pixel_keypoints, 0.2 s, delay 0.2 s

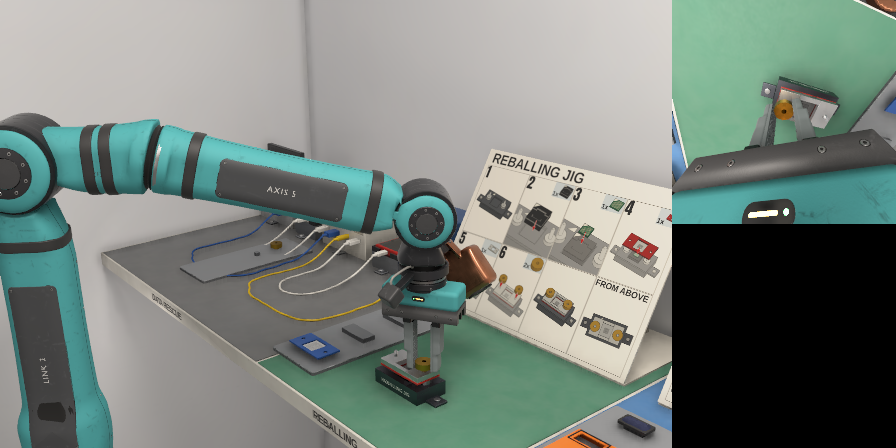R 128 198 1213, 4 95 31, -91 -10 40, 24. Camera 632, -4 -95 -31

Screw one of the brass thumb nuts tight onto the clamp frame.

R586588500590712492583693508
